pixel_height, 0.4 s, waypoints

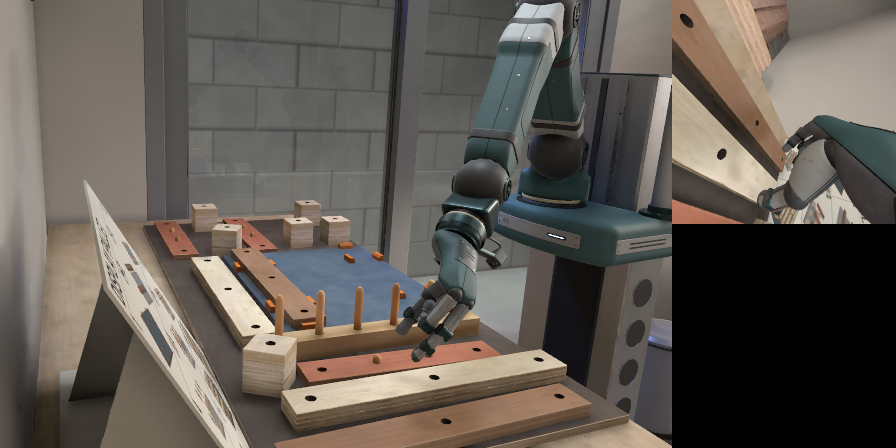R 111 312 710, -59 80 -9, 12 -3 -99, 43, tips 15 7 124, 15 86 125, 6 44 74. Base. Camera 414, 1 24 97, 100 -5 0

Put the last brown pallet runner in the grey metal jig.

R451387073501478514501t500499500i500500500m500500499
